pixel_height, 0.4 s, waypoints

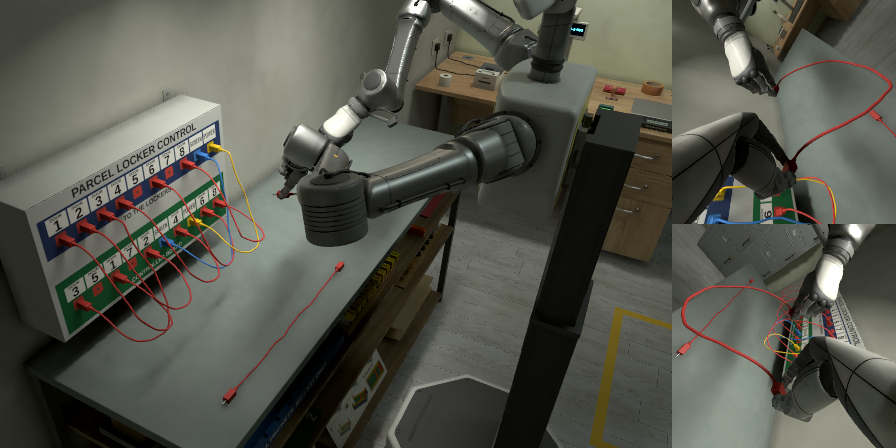R -2 742 1434, -34 89 30, -67 0 -74, 2, tips 17 39 134, 17 64 135, 7 49 67, -11 46 60. L -100 743 1246, -45 89 11, -23 1 -97, 2, tips 16 -37 134, 17 -63 136, 7 -49 67, -11 -47 60. Base. Camera 1028, 2 56 83, 100 -3 0

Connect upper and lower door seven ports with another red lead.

R325155286500500500498t502516495i503485495r500499500 L285190285500500500498t500483494i503517494m500500500r500500500 B499512500
